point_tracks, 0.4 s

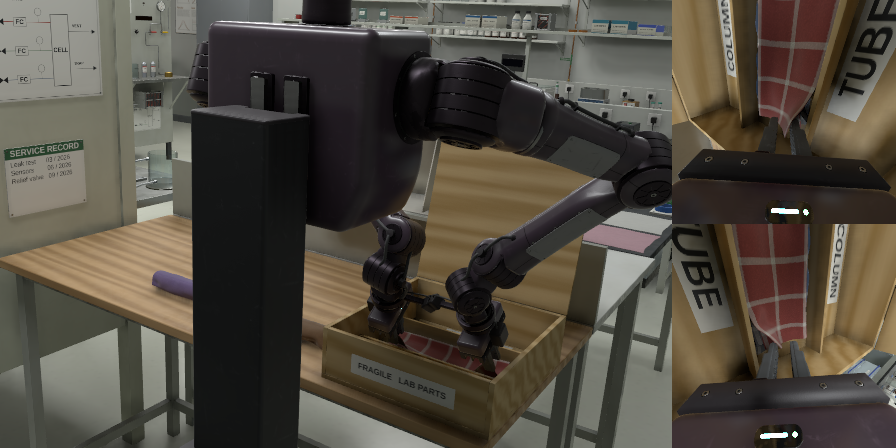R 301 262 1383, 34 69 64, 47 -71 52, 17. L 124 228 1492, 16 65 74, -47 71 -52, 17. Base. Camera 1544, 4 -96 -28
0: (477.7, 321.1, 1.307)
1: (487.2, 366.5, 1.373)
2: (494.1, 351.1, 1.393)
10: (388.6, 299.2, 1.403)
11: (390.9, 339.4, 1.482)
12: (398.6, 325.4, 1.501)
base: (0.000, 0.000, 0.000)

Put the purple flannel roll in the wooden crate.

0: (475.5, 312.6, 1.290)
1: (485.3, 359.8, 1.356)
2: (492.9, 342.5, 1.377)
10: (385.8, 291.3, 1.386)
11: (387.8, 333.1, 1.464)
12: (396.5, 317.5, 1.486)
